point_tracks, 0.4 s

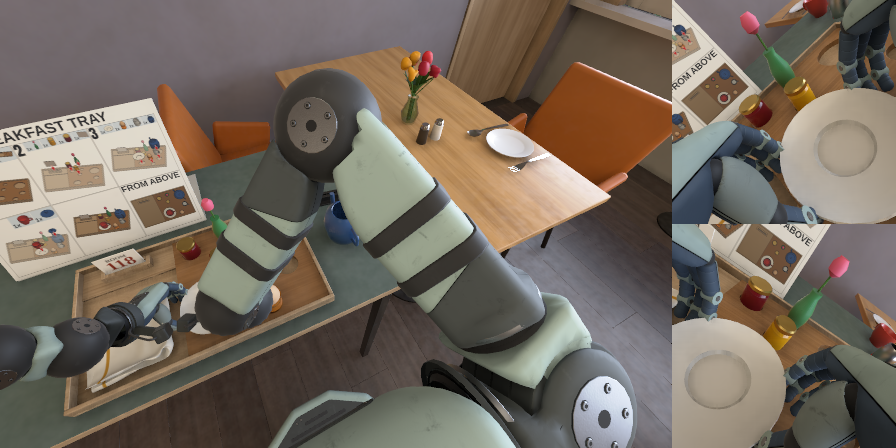R -200 143 580, -24 63 74, -23 -78 58, 36, tips 7 14 104, 17 63 105, 3 61 105, -11 56 102. L -300 169 564, 26 53 81, 24 78 -58, 44, tips 13 -11 104, 17 -67 105, 4 -68 105, -11 -68 102. Base. Head -26 53. Camera 604, 0 -60 -80
0: (235.1, 262.6, 0.491)
1: (236.4, 306.9, 0.563)
2: (235.5, 281.3, 0.596)
3: (0.007, 0.014, 0.104)
4: (0.017, 0.063, 0.105)
5: (0.003, 0.061, 0.105)
6: (-0.011, 0.056, 0.102)
10: (131.6, 288.2, 0.467)
11: (181.1, 325.2, 0.545)
12: (183.4, 294.1, 0.582)
13: (0.013, -0.011, 0.104)
14: (0.017, -0.067, 0.105)
15: (0.004, -0.068, 0.105)
16: (-0.011, -0.068, 0.102)
base: (0.000, 0.000, 0.000)
head: (-0.457, 0.926)

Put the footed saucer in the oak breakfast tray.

0: (240.0, 262.6, 0.506)
1: (239.4, 309.6, 0.570)
2: (239.1, 286.4, 0.605)
3: (0.013, 0.015, 0.105)
4: (0.017, 0.062, 0.105)
10: (141.2, 287.0, 0.479)
11: (186.8, 327.3, 0.550)
12: (189.6, 298.4, 0.590)
13: (0.019, -0.012, 0.104)
14: (0.018, -0.066, 0.105)
